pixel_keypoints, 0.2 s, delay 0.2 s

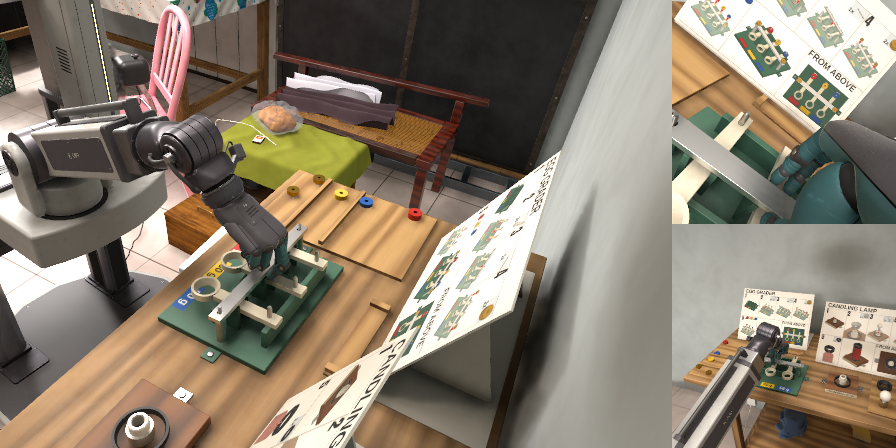R -118 68 845, -8 77 64, 89 34 -30, 26, tips 15 26 122, 23 67 123, 6 67 123, -8 28 65, -17 31 57. Base. Camera 658, 9 -79 -61

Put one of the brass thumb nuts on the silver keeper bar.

R427466491414543492441561490t500499500i500503500m500502500r499502508l499501508 B500500500
